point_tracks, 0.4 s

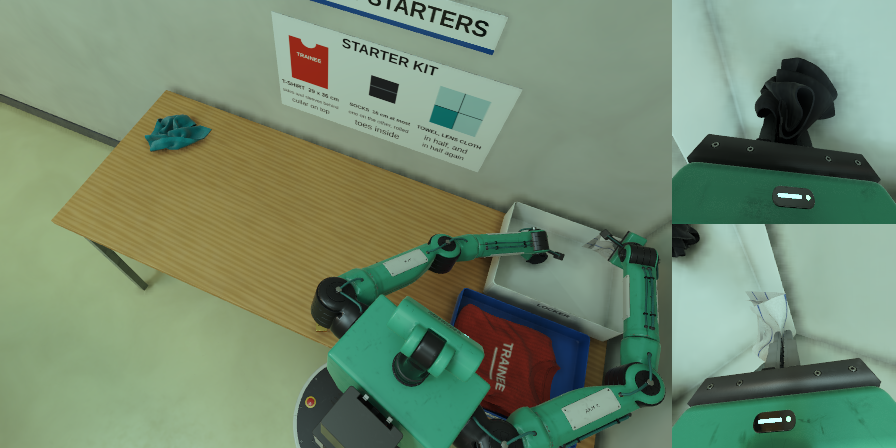R 940 70 1419, 33 -13 93, 42 -86 -27, 2. L 738 88 1635, 30 13 95, -62 78 9, 19. Base. Camera 2303, 3 -48 -88
0: (628.4, 251.0, 1.307)
1: (615.1, 246.9, 1.422)
2: (619.2, 241.1, 1.416)
10: (531.8, 243.3, 1.521)
11: (524.1, 249.9, 1.636)
12: (530.8, 242.0, 1.633)
base: (0.000, 0.000, 0.000)

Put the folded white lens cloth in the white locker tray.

0: (627.9, 251.1, 1.310)
1: (615.3, 246.1, 1.424)
2: (619.0, 241.0, 1.419)
10: (531.5, 244.1, 1.525)
11: (524.6, 249.5, 1.640)
12: (529.8, 243.4, 1.637)
